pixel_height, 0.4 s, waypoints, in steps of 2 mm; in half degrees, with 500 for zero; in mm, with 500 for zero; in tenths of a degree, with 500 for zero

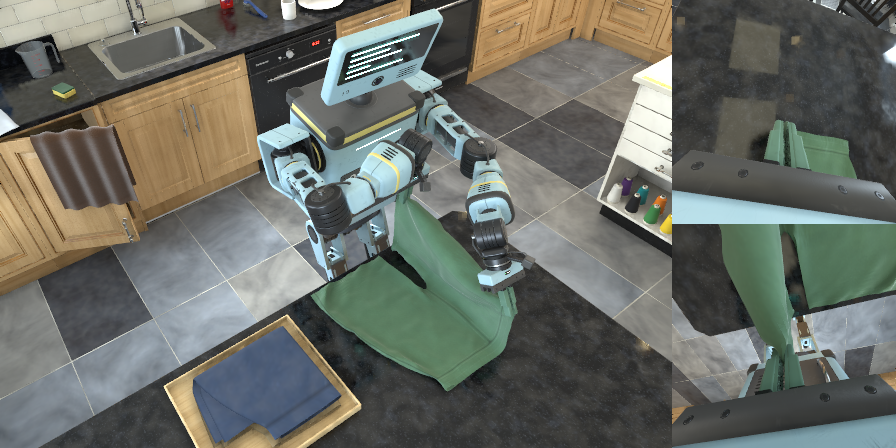R 156 1067 1221, -8 99 13, -81 1 -58, 4. L 397 1143 864, 26 82 -51, -83 -8 -55, 4. Base. Camera 2229, -3 69 72, 100 4 0

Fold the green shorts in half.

R405196581500500500502 L511308543501500500496 B500496500
